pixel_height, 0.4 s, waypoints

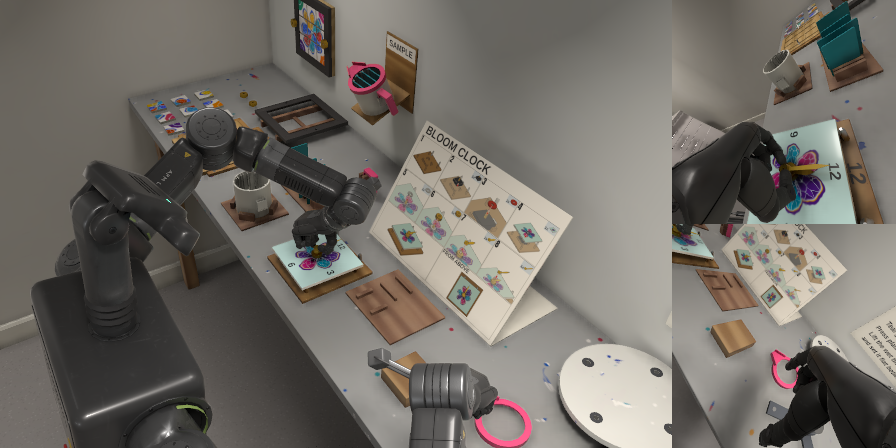R 174 846 574, 0 100 0, 56 0 83, 61, tips 15 -5 125, 15 99 125, 6 43 74, -10 41 65, -21 39 59. L -48 927 1059, -3 100 1, 82 3 -57, 2, tips 17 -34 107, 18 -57 109, 6 -45 63, -11 -43 56, -22 -42 51. Base. Camera 979, 0 63 78, 100 0 0

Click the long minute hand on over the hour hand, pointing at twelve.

R449416133500500500501t500499500i500500499m500500500r500500499l500500500 L315248054500487500498t503478486i505522483m500500500r501500500l501501501 B500500500
